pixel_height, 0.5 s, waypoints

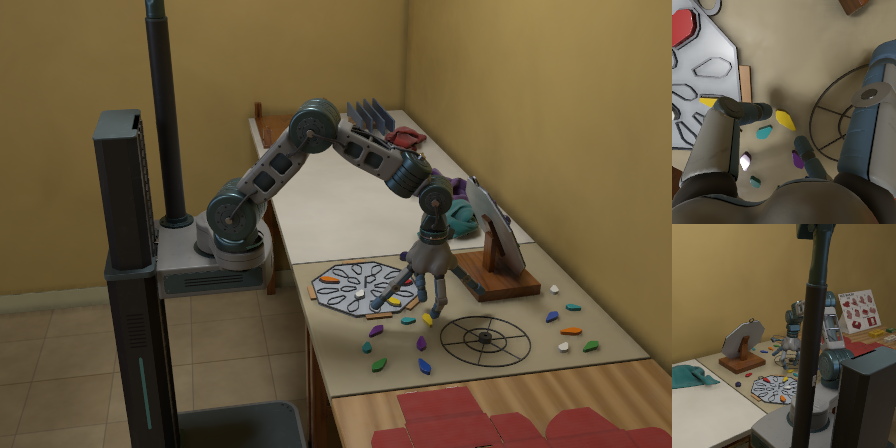R 206 840 1401, -1 100 0, 26 0 -97, 49, tips 0 -34 158, 124 0 138, 0 34 158, -124 0 138. Base. Camera 884, 0 42 91, 100 0 0

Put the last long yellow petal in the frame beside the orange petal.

R428310030500502500490t500505500i499500501m500495500r500500500 B500500500
